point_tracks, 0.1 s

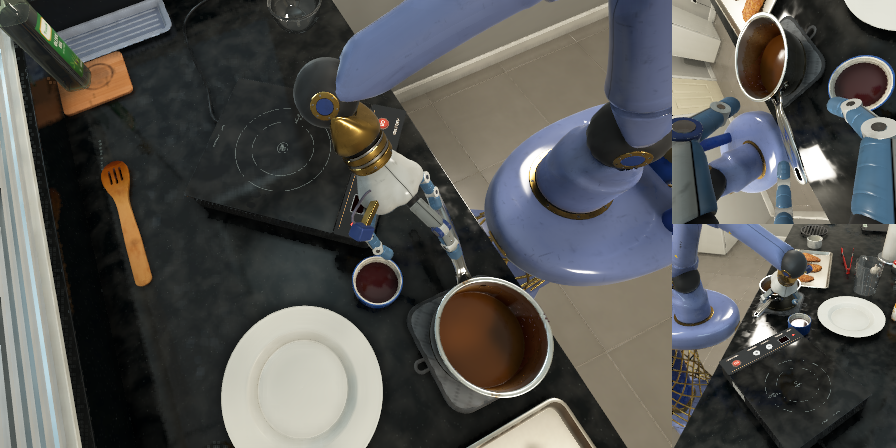R 129 15 543, 55 64 53, -43 -33 84, 108, tips 0 -63 146, 54 31 147, -54 31 146. Camera 1596, -6 -36 -93
0: (382.9, 175.6, 0.479)
1: (452.7, 249.7, 0.489)
2: (397.2, 219.2, 0.597)
3: (0.000, -0.063, 0.146)
4: (0.054, 0.031, 0.147)
5: (-0.054, 0.031, 0.146)

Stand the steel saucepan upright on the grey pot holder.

0: (378.5, 161.8, 0.500)
1: (456.7, 225.7, 0.492)
2: (405.4, 208.6, 0.608)
3: (0.000, -0.062, 0.146)
4: (0.053, 0.031, 0.147)
